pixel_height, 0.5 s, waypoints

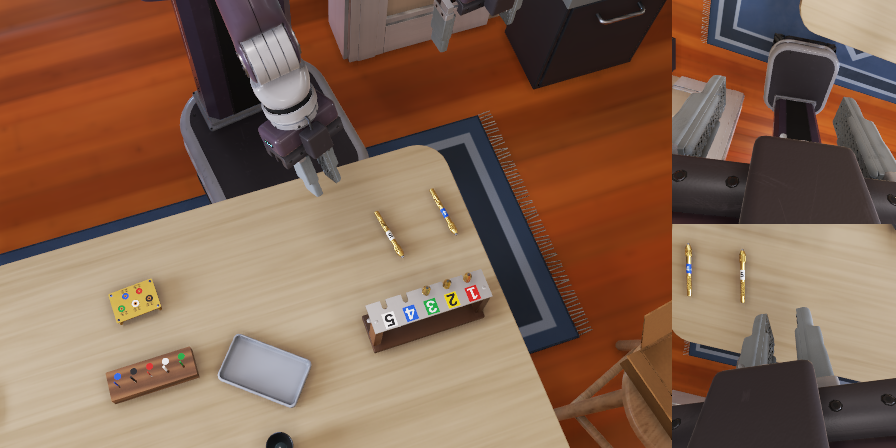R -16 981 482, 27 91 -30, -76 2 -65, 22. L 191 885 669, -1 100 -1, -90 -1 -44, 94. Camera 1179, 0 92 39, 100 0 0

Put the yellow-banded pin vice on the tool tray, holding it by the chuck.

R388200163464508480500 L484020294500500499500
